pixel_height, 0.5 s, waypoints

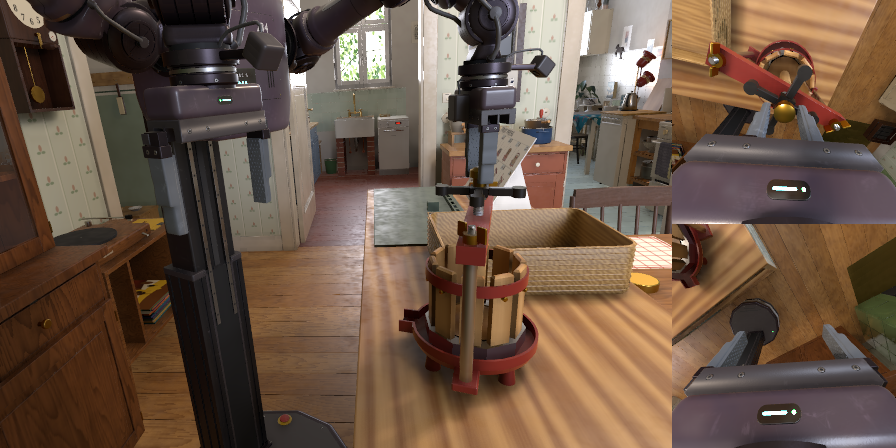R -127 110 425, 0 100 0, -53 0 -85, 110. L 206 131 612, 0 100 0, 6 0 -100, 39. Base. Camera 447, -2 31 95, 100 6 0

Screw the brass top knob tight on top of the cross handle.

R222204337 L479171316500367500500 B500500500
